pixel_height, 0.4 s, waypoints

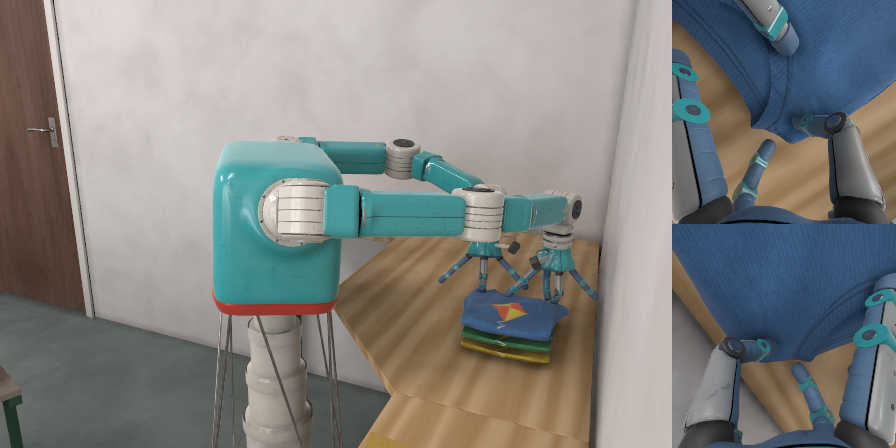R 485 509 1146, 0 100 -2, 7 2 100, 25, tips 0 -19 122, 95 0 110, 0 20 123, -95 0 110. L 350 513 1220, -5 97 -23, -23 -23 -94, 29, tips 0 21 122, 96 0 109, 0 -21 123, -96 0 109. Base. Camera 564, 0 28 96, 100 0 0

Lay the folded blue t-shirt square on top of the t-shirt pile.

R550301050501500501494t500501501i502500499m500496499r498500498 L481288048501500501494t500500501i500500500m500505499r500500500 B500500500
